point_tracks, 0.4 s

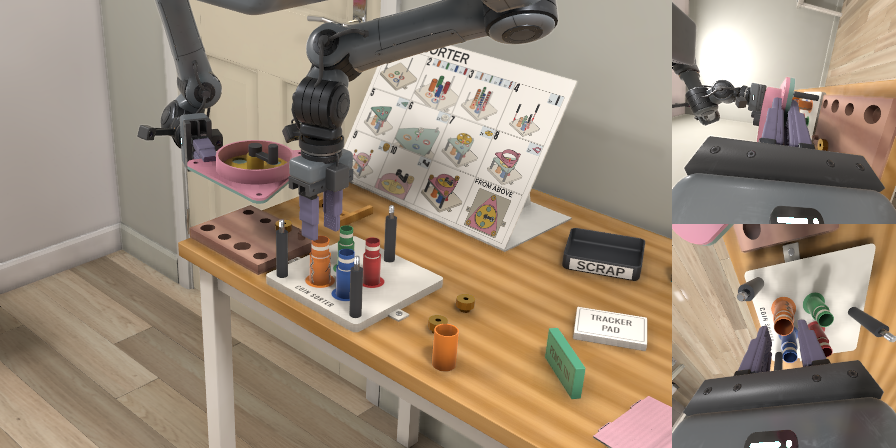R -24 3 1506, -1 90 44, 71 -30 63, 38. L -223 -110 1665, 37 43 -82, -3 89 45, 9. Base. Camera 770, 2 -90 -44
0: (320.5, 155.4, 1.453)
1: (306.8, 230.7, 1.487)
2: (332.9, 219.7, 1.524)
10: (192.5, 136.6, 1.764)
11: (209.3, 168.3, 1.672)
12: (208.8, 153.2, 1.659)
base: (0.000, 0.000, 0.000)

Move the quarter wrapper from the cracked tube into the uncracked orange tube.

0: (319.7, 162.5, 1.458)
1: (306.1, 237.3, 1.493)
2: (332.1, 226.2, 1.530)
10: (192.6, 136.7, 1.764)
11: (209.3, 165.3, 1.669)
12: (208.8, 154.8, 1.660)
